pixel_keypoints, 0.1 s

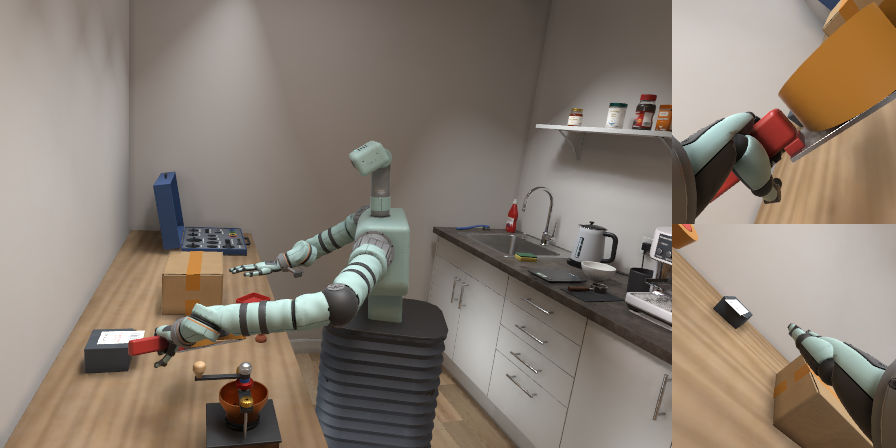R -276 209 1606, -50 86 12, -85 -46 -25, 25, tips 47 87 62, 23 120 81, 4 129 85. L -416 317 1144, -38 87 31, 77 49 -42, 0, tips -14 -20 94, 16 -27 68, 5 -27 66. Base. Camera 733, 9 -97 -21

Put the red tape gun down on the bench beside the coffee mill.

R434547500424597501410587499t500500500i500500500m500500500 L335638503328704501324698503t500500500i500499494m500499492 B500500500
